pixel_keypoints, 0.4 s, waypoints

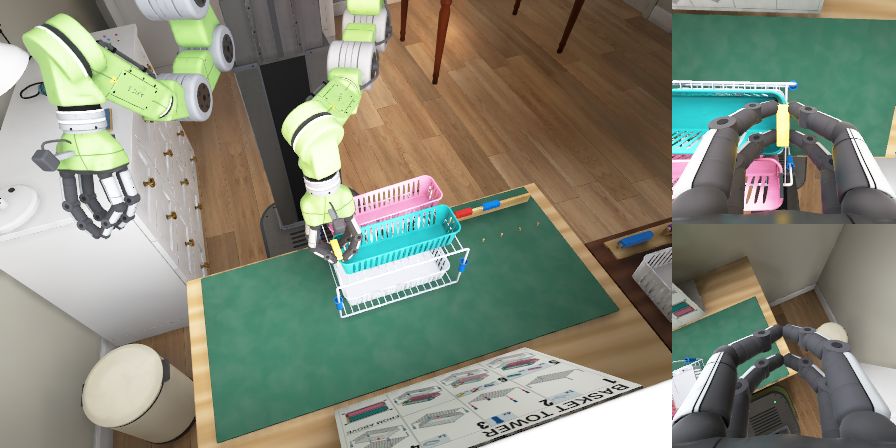R -362 2 636, 0 93 38, -99 -5 13, 0, tips 19 -8 146, 18 5 146, -18 6 146, -18 -7 146. L 0 51 776, 14 76 63, -96 27 -11, 7, tips 18 10 146, 18 -13 146, -18 -12 146, -18 11 146. Base. Camera 870, -8 -59 -80

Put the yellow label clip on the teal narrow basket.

R255388500279501499266500500t500503499i500496498m500497498r500503498 L490463498491541498508534499t500504500i500497500m500498500r500504500 B500500500
